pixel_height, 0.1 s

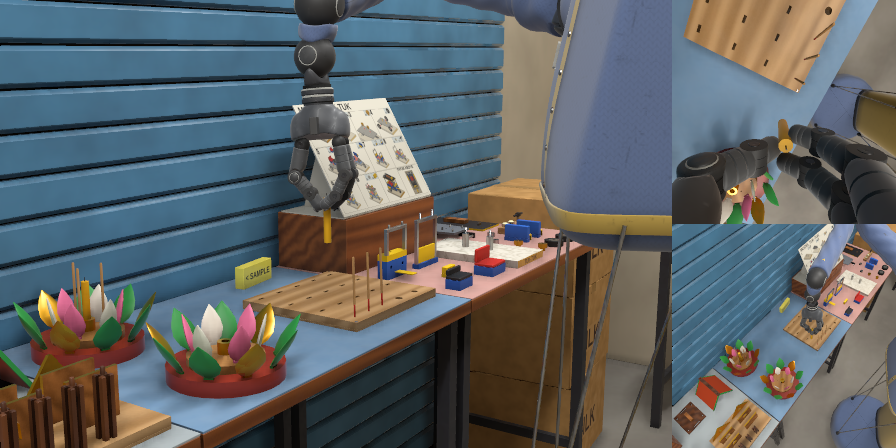R -22 263 1623, 6 99 -10, 97 -8 -22, 0, tips 0 -14 176, 15 14 178, -15 3 175. Base. Camera 503, 0 19 98, 100 1 0

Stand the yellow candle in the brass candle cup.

R300206236495490501500t500507497i500489496m500501500 B500500500
